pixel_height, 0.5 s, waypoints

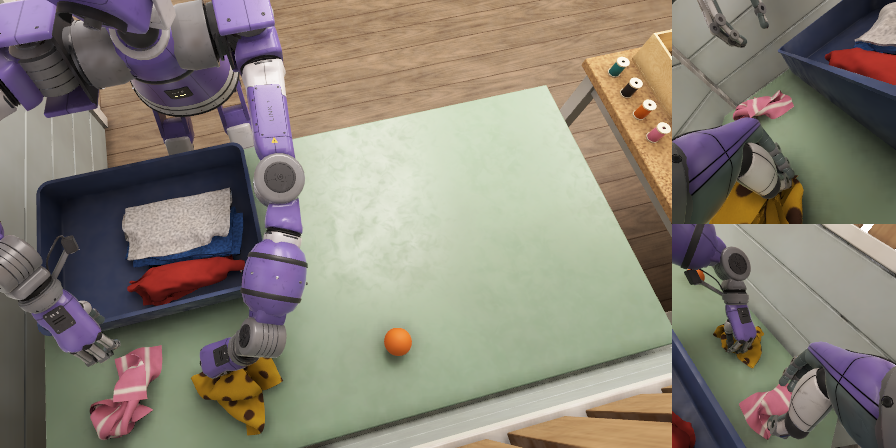R -433 868 123, 1 100 0, 58 0 -82, 42, tips 15 18 124, 21 75 125, 4 75 125, -12 76 122. L -234 1026 92, 0 100 -1, 96 0 28, 0, tips 12 -41 123, 20 -48 124, 4 -50 124, -12 -47 121. Base. Camera 1040, 1 93 37, 100 -1 0

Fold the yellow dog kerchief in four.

R104331173500500500501t500500500i500500500r499500500 L224352042500500500500t507471486i499514493m501508496r500500500
